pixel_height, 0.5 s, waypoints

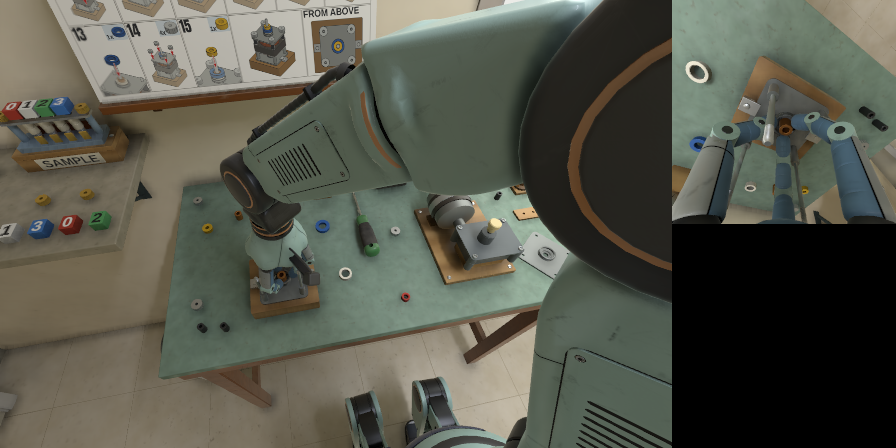R -98 513 259, -5 100 -2, -98 -5 -19, 21, tips 0 -18 147, 16 9 146, -17 8 146. Base. Camera 571, 0 81 59, 100 0 0

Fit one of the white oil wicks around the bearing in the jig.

R275250135501500499503t500496500i503502500m497502500 B499500500
